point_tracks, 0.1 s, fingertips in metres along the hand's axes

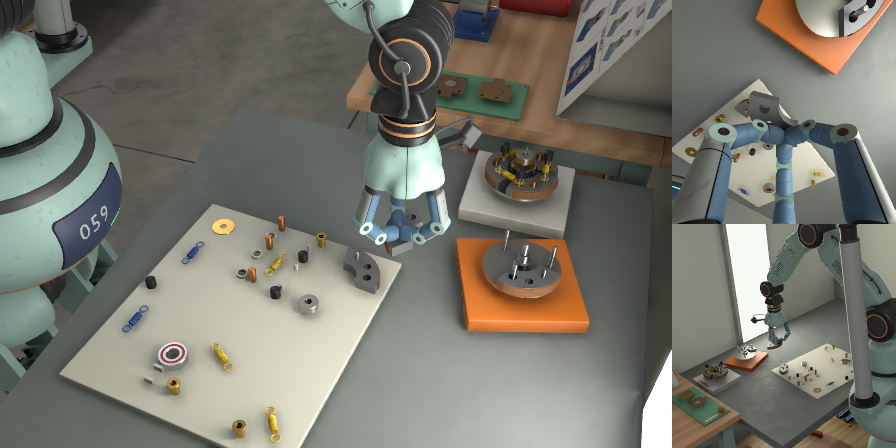R 74 13 882, 0 74 67, -1 67 -74, 1, tips 0 -9 132, 7 4 131, -8 5 132. Base. Camera 717, 0 -74 -67
0: (403.3, 152.9, 0.802)
1: (396.9, 228.3, 0.890)
2: (397.9, 240.2, 0.874)
3 thumb: (0.000, -0.009, 0.132)
4 index: (0.007, 0.004, 0.131)
5 middle: (-0.008, 0.005, 0.132)
base: (0.000, 0.000, 0.000)

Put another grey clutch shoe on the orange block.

0: (449.8, 148.4, 0.807)
1: (439.6, 224.0, 0.895)
2: (441.3, 235.2, 0.880)
3 thumb: (0.000, 0.000, 0.126)
4 index: (-0.003, -0.002, 0.123)
5 middle: (0.003, -0.002, 0.123)
